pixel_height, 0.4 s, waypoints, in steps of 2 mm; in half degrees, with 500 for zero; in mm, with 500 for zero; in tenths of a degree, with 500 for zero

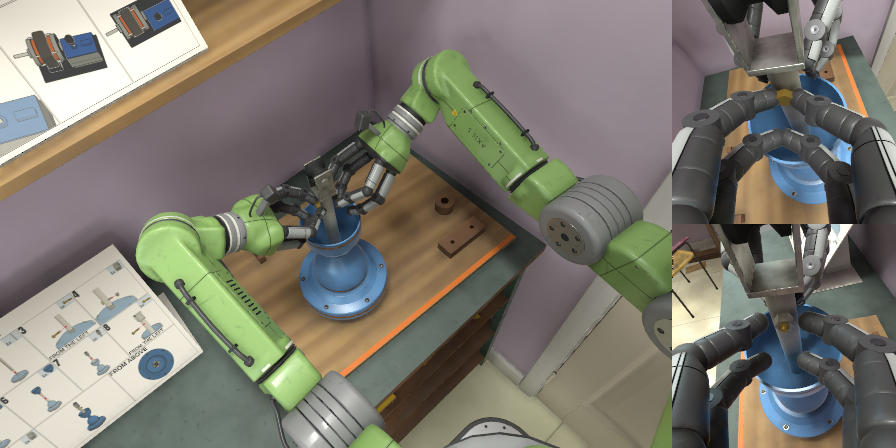R -69 629 489, -71 50 -50, -52 12 85, 22, tips 18 -19 146, 18 19 147, -18 19 146, -18 -19 147. L -122 630 462, 64 54 55, 50 24 -83, 6, tips 19 11 146, 18 -11 146, -18 -6 145, -18 3 145. Base. Camera 1786, -10 82 57, 99 12 0

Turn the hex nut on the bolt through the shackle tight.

R338194579566500541498t500502500i500498500m500498500r500502500 L312215579443500467494t500472484i502541471m500536473r500463471 B500500500
